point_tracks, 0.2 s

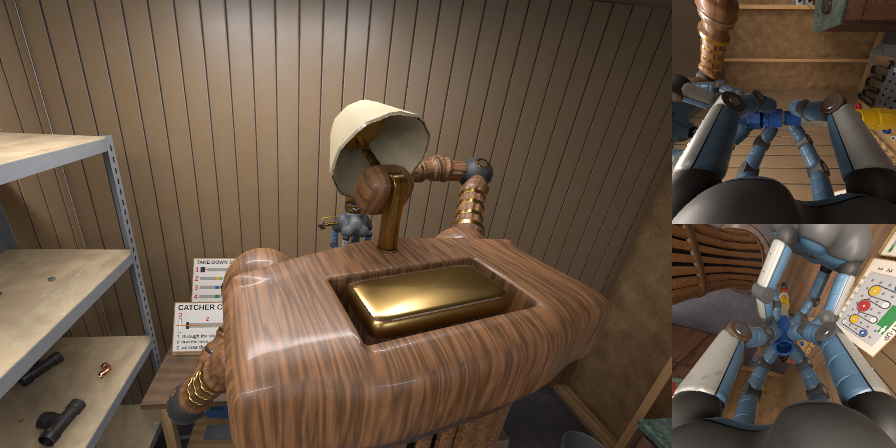R 46 123 1077, -6 92 39, 35 -35 87, 22, tips 0 -20 178, 20 0 178, 0 22 178, -21 0 178. L 37 183 1103, 100 2 8, 1 93 -38, 33, tips 0 24 178, 29 1 177, -1 -29 178, -24 -2 178. Base. Camera 1127, 5 -92 -39
0: (351.1, 226.8, 1.031)
1: (346.5, 261.7, 1.059)
2: (350.4, 256.2, 1.096)
3: (0.000, -0.020, 0.178)
4: (0.020, 0.000, 0.178)
5: (0.000, 0.022, 0.178)
6: (-0.021, 0.000, 0.178)
10: (311.1, 275.0, 1.093)
11: (345.6, 282.8, 1.092)
12: (345.2, 267.8, 1.113)
13: (0.000, 0.024, 0.178)
14: (0.029, 0.001, 0.177)
15: (-0.001, -0.029, 0.178)
16: (-0.024, -0.002, 0.178)
base: (0.000, 0.000, 0.000)

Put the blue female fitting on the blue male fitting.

0: (351.1, 227.3, 1.031)
1: (346.0, 260.7, 1.068)
2: (350.9, 257.9, 1.088)
3: (-0.001, -0.008, 0.171)
4: (0.000, 0.001, 0.167)
5: (-0.001, 0.002, 0.167)
6: (-0.001, -0.002, 0.167)
10: (311.0, 275.2, 1.093)
11: (345.4, 281.0, 1.095)
12: (345.2, 270.0, 1.110)
13: (-0.001, 0.016, 0.174)
14: (0.020, -0.005, 0.173)
15: (0.004, -0.016, 0.172)
16: (-0.012, 0.008, 0.171)
